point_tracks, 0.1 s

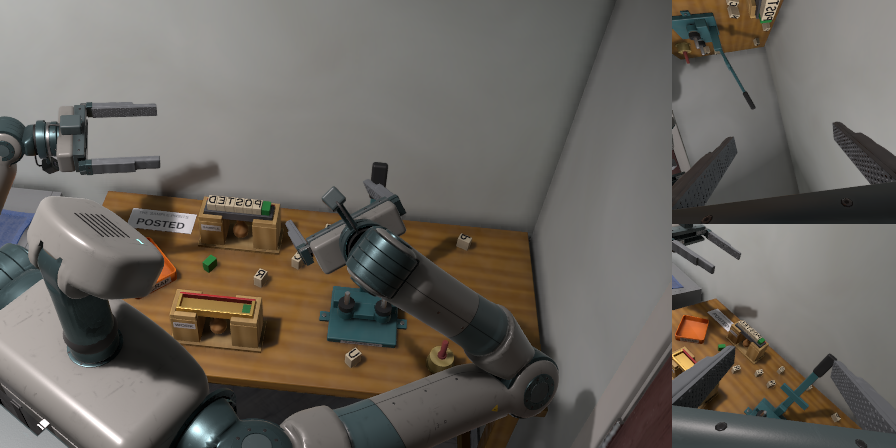R -6 -24 1187, -25 -28 93, 88 -47 9, 128. L -346 -166 1417, 97 -7 22, -19 -78 60, 128. Base. Camera 1290, 5 -68 -73
0: (351.5, 230.4, 1.076)
1: (289.6, 230.1, 1.180)
2: (372.2, 186.2, 1.194)
10: (84.3, 137.0, 1.390)
11: (149.5, 107.4, 1.461)
12: (152.8, 163.3, 1.373)
base: (0.000, 0.000, 0.000)

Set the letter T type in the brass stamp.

0: (351.4, 230.4, 1.076)
1: (289.5, 230.0, 1.180)
2: (372.2, 186.1, 1.194)
10: (87.1, 136.5, 1.394)
11: (152.5, 114.3, 1.453)
12: (155.0, 155.1, 1.389)
